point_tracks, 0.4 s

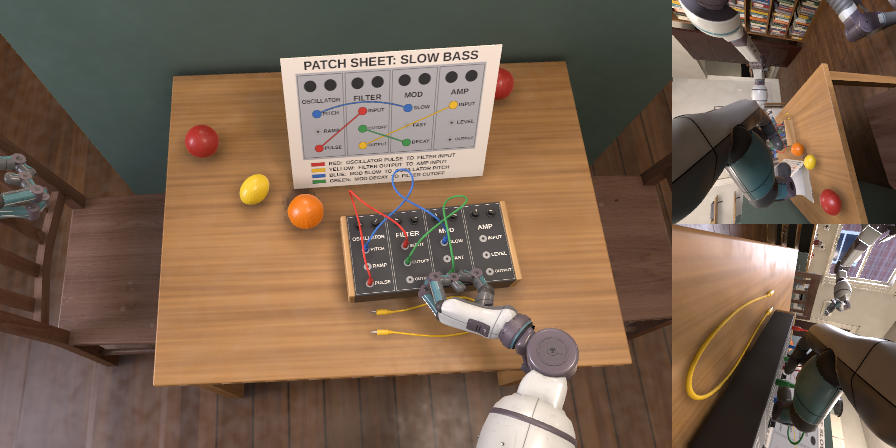R 222 92 1113, -11 -70 71, -99 8 -8, 12, tips 24 35 133, 26 81 136, 9 55 93. L -514 -76 995, 60 -23 77, -63 -73 27, 12, tips 24 -35 133, 26 -81 135, 9 -55 93. Base. Camera 1154, 0 -35 -94
0: (465.0, 320.2, 1.028)
1: (456.5, 269.3, 1.114)
2: (440.4, 270.7, 1.112)
3: (0.024, 0.035, 0.133)
4: (0.026, 0.081, 0.136)
5: (0.009, 0.055, 0.093)
10: (-34.6, 192.2, 0.902)
11: (36.3, 173.1, 0.999)
12: (45.2, 186.0, 0.990)
13: (0.024, -0.035, 0.133)
14: (0.026, -0.081, 0.135)
15: (0.009, -0.055, 0.093)
base: (0.000, 0.000, 0.000)

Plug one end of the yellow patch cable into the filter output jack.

0: (468.3, 332.8, 1.011)
1: (459.4, 280.2, 1.098)
2: (443.2, 281.6, 1.095)
3: (0.024, 0.036, 0.133)
4: (0.025, 0.081, 0.135)
